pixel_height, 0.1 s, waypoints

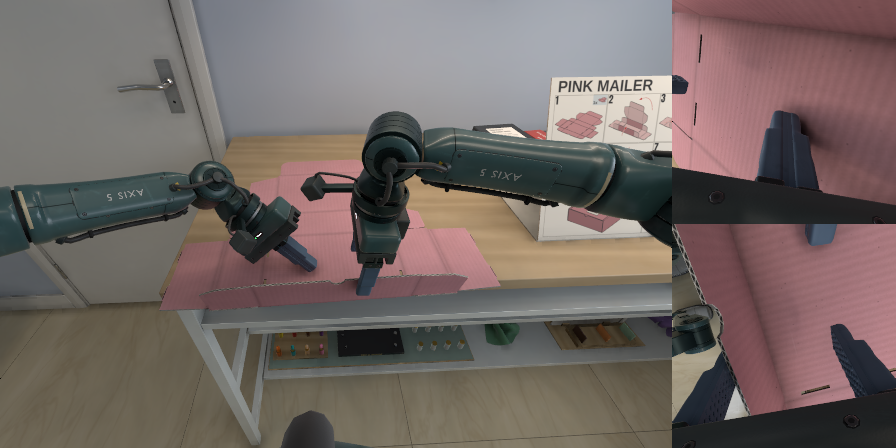R 39 362 331, -11 99 7, -6 -8 100, 74. L -48 408 379, 69 72 -8, -73 69 -5, 0. Base. Head -4 40. Camera 425, 0 64 77, 100 0 0

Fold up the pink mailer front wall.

R359264052492499500484 L308266011499501502500 B500500500 E497499
